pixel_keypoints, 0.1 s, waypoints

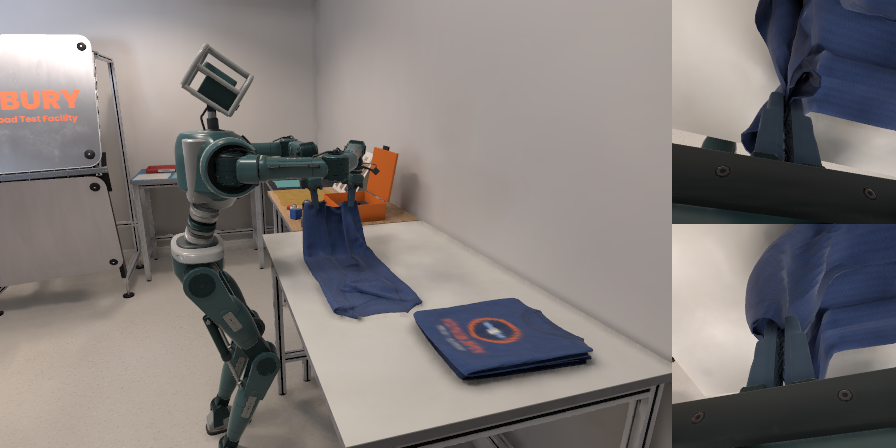R 55 -79 1644, -9 95 31, 28 32 -91, 4. L -76 -69 1613, 12 92 36, 29 32 -90, 4. Base. Camera 581, -1 -96 -28

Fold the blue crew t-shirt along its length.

R520412470516458469517460475 L476415469482464475481462469 B500500500
